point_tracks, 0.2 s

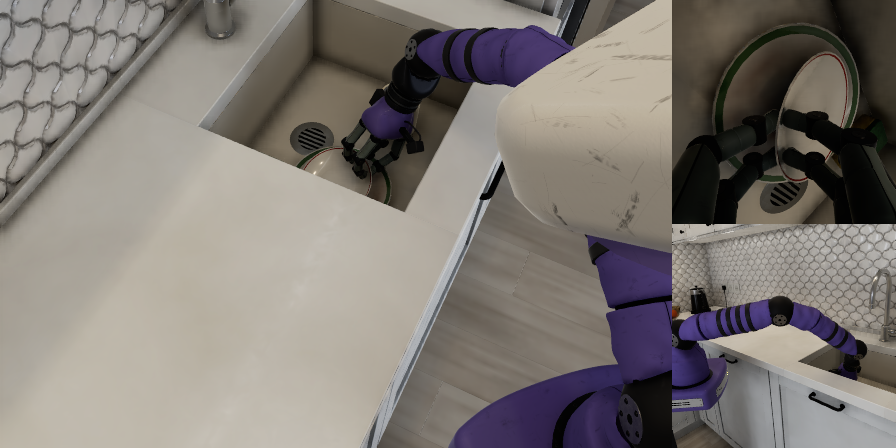R 45 -105 1292, -40 65 65, -78 12 -61, 0, tips 18 -7 144, 18 6 144, -18 6 142, -18 -8 144. Camera 1100, 2 -53 -85
0: (390.4, 114.9, 1.214)
1: (364.3, 164.3, 1.298)
2: (355.8, 165.1, 1.286)
3: (0.018, -0.007, 0.144)
4: (0.018, 0.006, 0.144)
5: (-0.018, 0.006, 0.142)
6: (-0.018, -0.008, 0.144)

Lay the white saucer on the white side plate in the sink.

0: (387.6, 119.4, 1.221)
1: (365.9, 167.4, 1.309)
2: (357.0, 168.9, 1.298)
3: (0.018, -0.001, 0.141)
4: (0.018, -0.007, 0.136)
5: (-0.018, -0.008, 0.134)
6: (-0.018, 0.004, 0.139)
